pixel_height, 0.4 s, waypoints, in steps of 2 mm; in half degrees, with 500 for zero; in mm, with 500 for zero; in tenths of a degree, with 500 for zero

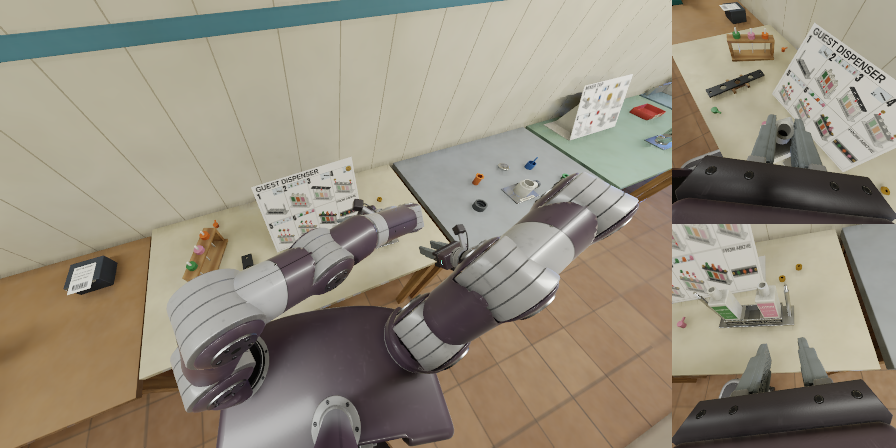R 321 690 375, -34 69 64, 89 0 46, 38. L 12 577 388, -73 61 30, 38 0 93, 23. Base. Camera 1716, 0 82 57, 100 0 0

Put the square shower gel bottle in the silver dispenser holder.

R427247513500500500500 L339226569500500500478 B529391560
